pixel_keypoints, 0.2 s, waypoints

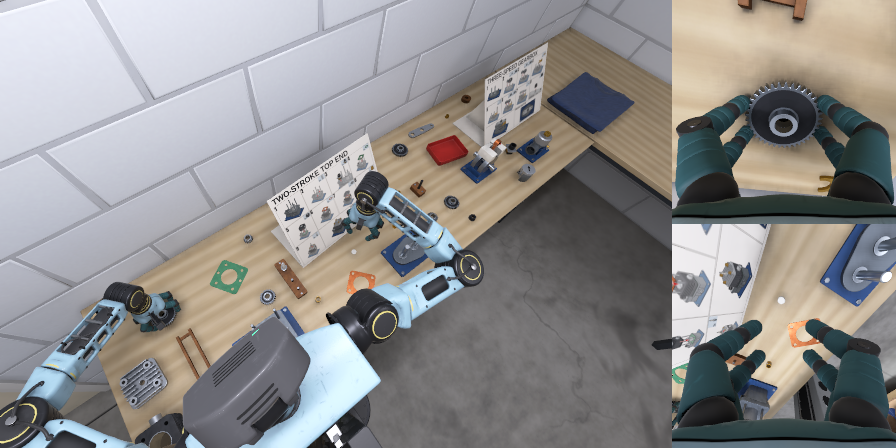R 78 17 976, -4 47 88, 92 37 -15, 42, tips 19 -29 131, 19 29 131, -19 29 131, -19 -29 131. L -554 289 1008, -4 46 89, -69 63 -36, 65, tips 20 40 130, 19 -41 131, -19 -42 131, -19 42 131. Base. Camera 1068, 4 -46 -88

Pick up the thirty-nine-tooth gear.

R529477500517502499532511500t500500500i500501500m500501500r500499500 L306618485315644489335620484t499479497i500537492m500536492r500463492 B500500500
